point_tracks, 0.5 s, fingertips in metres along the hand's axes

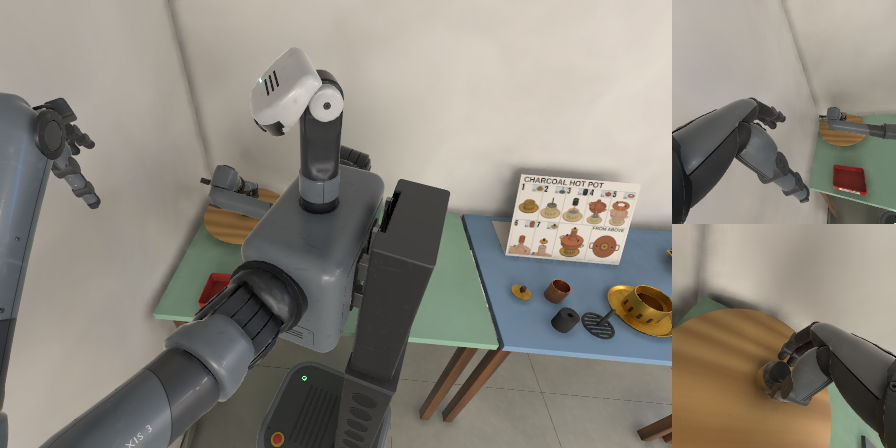R -338 -76 1271, -5 72 69, 34 -64 69, 39, tips 17 19 124, 26 75 125, 6 74 125, -13 40 66. L -368 -78 493, 7 48 87, 49 75 -45, 96, tips 17 13 122, 29 -106 123, 6 -107 125, -18 -107 121. Base. Camera 1678, 5 -73 -68
0: (240.5, 176.8, 1.188)
1: (241.0, 207.6, 1.250)
2: (249.3, 198.3, 1.291)
3 thumb: (0.017, 0.019, 0.124)
4 index: (0.026, 0.075, 0.125)
5 middle: (0.006, 0.074, 0.125)
6 ring: (-0.013, 0.040, 0.066)
10: (8.4, 104.5, 0.389)
11: (89.7, 197.7, 0.467)
12: (77.3, 144.0, 0.519)
13 thumb: (0.017, 0.013, 0.122)
14 index: (0.029, -0.106, 0.123)
15 middle: (0.006, -0.107, 0.125)
16 ring: (-0.018, -0.107, 0.121)
base: (0.000, 0.000, 0.000)

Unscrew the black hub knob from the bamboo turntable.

0: (240.3, 176.9, 1.188)
1: (242.7, 205.7, 1.259)
2: (247.4, 200.4, 1.283)
3 thumb: (0.017, 0.028, 0.123)
4 index: (0.026, 0.066, 0.124)
5 middle: (0.006, 0.067, 0.124)
6 ring: (-0.013, 0.040, 0.067)
10: (7.6, 104.8, 0.389)
11: (89.0, 197.8, 0.467)
12: (76.7, 144.2, 0.520)
